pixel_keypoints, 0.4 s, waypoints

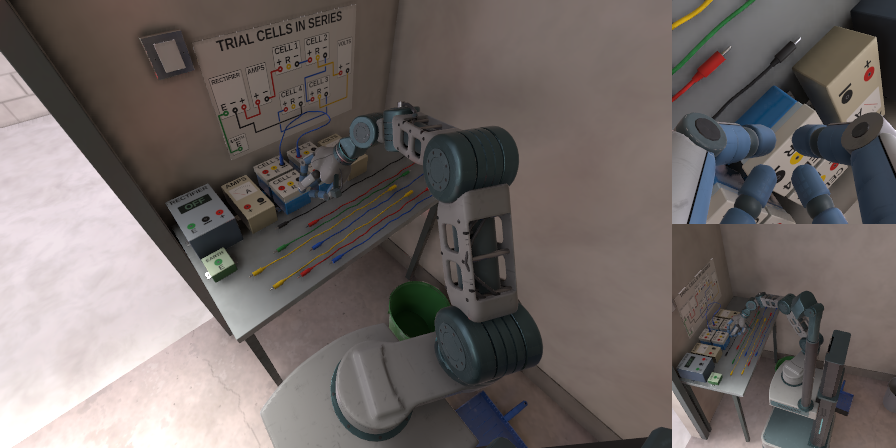R -77 -108 822, -58 37 72, -56 -82 -4, 24, tips 0 -22 157, 22 0 157, 0 22 158, -21 0 157. Base. Head -34 50. Camera 696, 0 -64 -77

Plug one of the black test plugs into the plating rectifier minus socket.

R487438515472478519458463503t500500500i500500500m500501500r500500500 B500500500
